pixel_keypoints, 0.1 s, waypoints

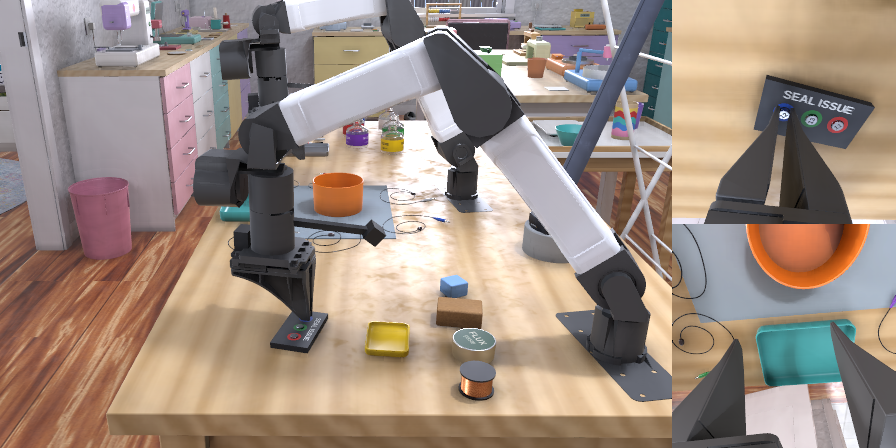R -70 -148 1271, 5 93 36, 10 35 -93, 75. L -40 117 870, -1 93 37, -21 36 -91, 9. Camera 449, -1 -93 -37

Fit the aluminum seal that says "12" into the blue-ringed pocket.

R460295500 L469504500466638494473617506
